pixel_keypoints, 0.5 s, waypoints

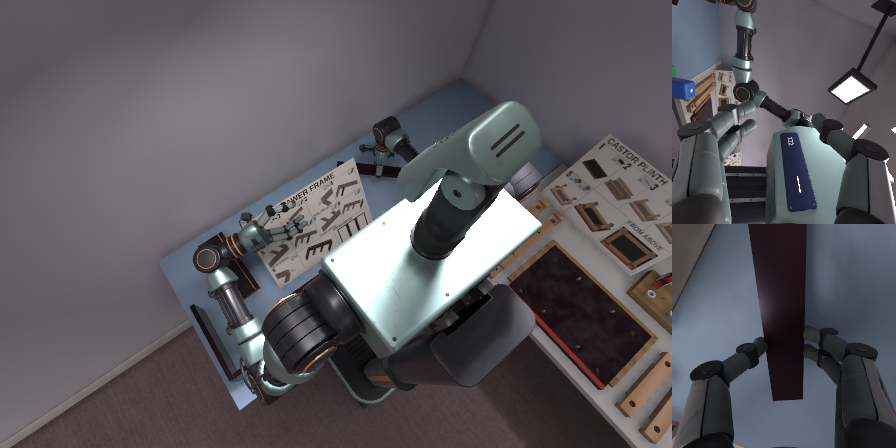R 165 -212 1334, 0 41 91, 14 -90 41, 35, tips 0 -26 144, 12 26 146, -12 26 146. L -103 -25 862, 88 -48 6, -21 -49 -85, 62, tips 0 40 146, 12 -39 147, -12 -39 147. Base. Camera 1195, 1 -41 -91

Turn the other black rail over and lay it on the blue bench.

R545395515540428516541416511t500537480i500468487m500467486 L416518500452470496463497504t500501500i500500500m500500500 B500500500
